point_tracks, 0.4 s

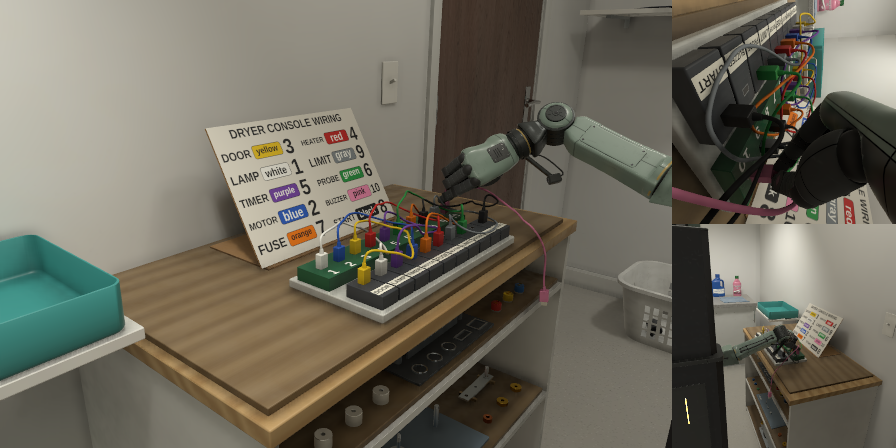R 240 -61 1182, -60 47 64, -66 16 -74, 0, tips 17 49 148, 22 66 151, 8 54 76, -14 52 68. Base. Camera 1267, 0 -95 -32
0: (490.4, 164.9, 1.104)
1: (448.9, 194.3, 1.189)
2: (444.1, 195.4, 1.174)
3: (0.017, 0.049, 0.148)
4: (0.022, 0.066, 0.151)
5: (0.008, 0.054, 0.076)
6: (-0.014, 0.052, 0.068)
base: (0.000, 0.000, 0.000)

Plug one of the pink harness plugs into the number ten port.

0: (489.9, 170.6, 1.111)
1: (448.6, 200.1, 1.195)
2: (443.9, 201.1, 1.180)
3: (0.024, 0.081, 0.133)
4: (0.029, 0.031, 0.133)
5: (0.008, 0.053, 0.077)
